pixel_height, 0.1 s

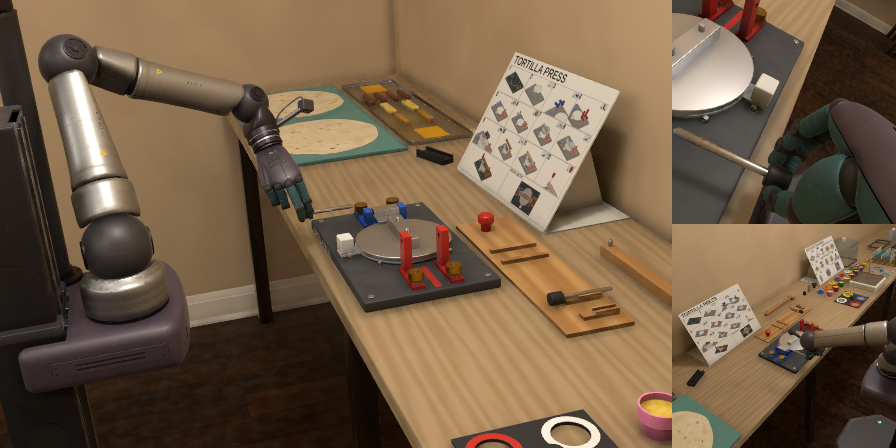R -106 608 1524, 24 97 6, 26 0 -97, 16, tips 15 30 124, 23 62 126, 6 62 125, -10 42 56, -22 42 51. Base. Camera 682, -3 39 92, 100 7 0

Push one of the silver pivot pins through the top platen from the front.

R303223047500500500485t501519494i498489497m499492497r500499501l500500500 B500500500
